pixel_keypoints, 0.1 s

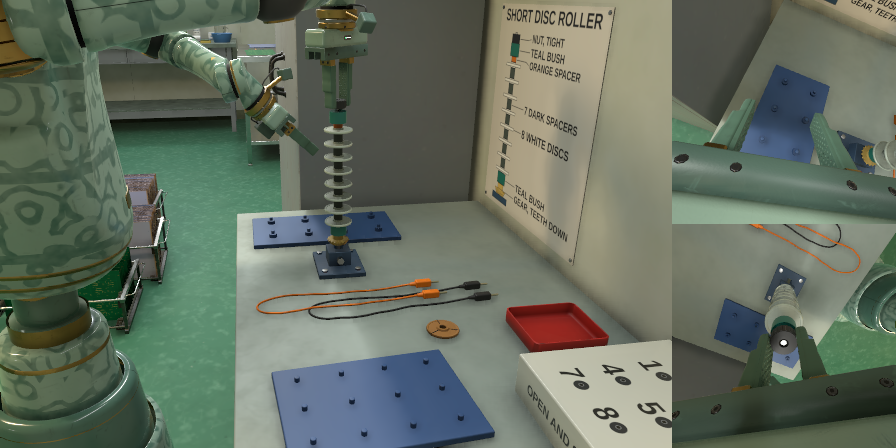R 3 -220 1028, 1 93 37, -68 28 -68, 27. L -63 -172 1263, 69 56 47, 32 34 -88, 63. Base. Camera 501, 0 -93 -37

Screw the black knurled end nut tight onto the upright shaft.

R500208498511312490490316507 L430328500 B500500500
